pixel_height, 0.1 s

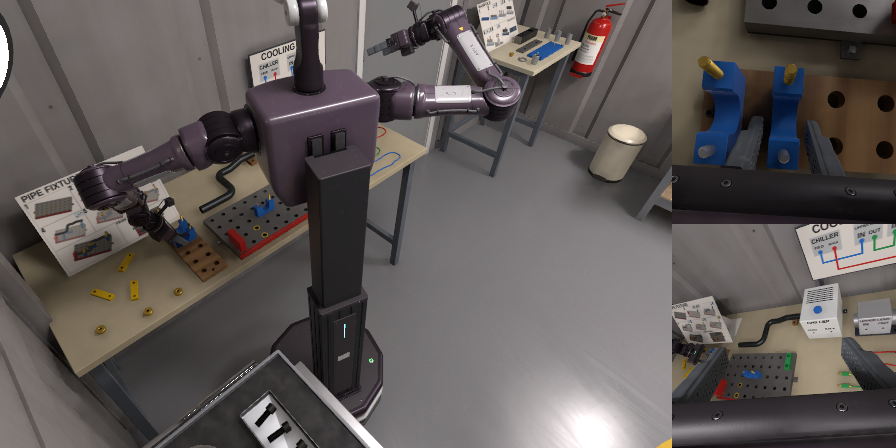R 144 558 1384, -81 50 30, 50 33 80, 110. L -551 1085 1027, 33 89 32, 69 0 -73, 40. Base. Camera 1126, 0 70 71, 100 0 0

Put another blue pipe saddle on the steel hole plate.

R378051567500500500500 L180239037500500500500
